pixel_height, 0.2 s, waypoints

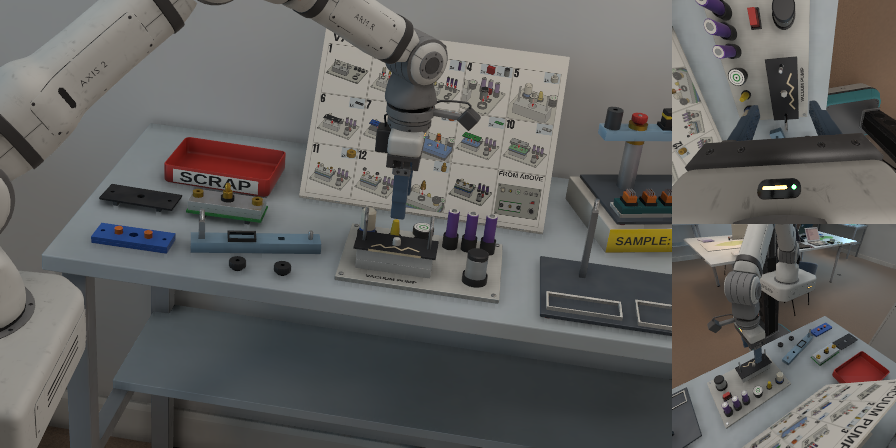R 153 737 1507, 1 100 0, -16 1 -99, 72. Base. Camera 863, 3 46 89, 100 -7 0

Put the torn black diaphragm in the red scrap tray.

R400202117500499500500
